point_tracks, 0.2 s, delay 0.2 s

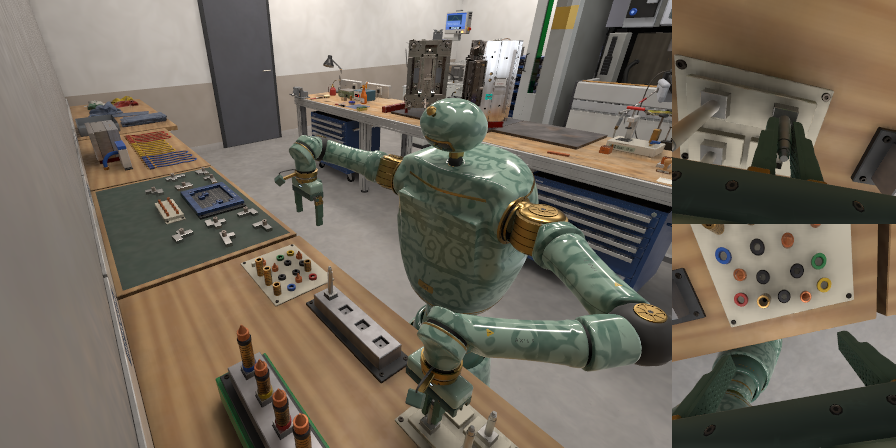R -86 -30 1135, 2 88 48, -58 -38 72, 110. L 184 361 679, 2 87 49, -58 -39 72, 13. Base. Camera 700, -2 -88 -48
0: (305.7, 178.7, 1.077)
1: (319.2, 221.3, 1.088)
2: (297.9, 206.8, 1.182)
10: (438.5, 369.2, 0.621)
11: (424.4, 404.7, 0.691)
12: (437.8, 418.0, 0.667)
base: (0.000, 0.000, 0.000)

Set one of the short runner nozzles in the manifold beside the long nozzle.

0: (305.7, 178.6, 1.077)
1: (319.2, 221.3, 1.088)
2: (297.9, 206.8, 1.182)
10: (435.9, 355.7, 0.617)
11: (424.5, 395.2, 0.683)
12: (432.6, 403.1, 0.669)
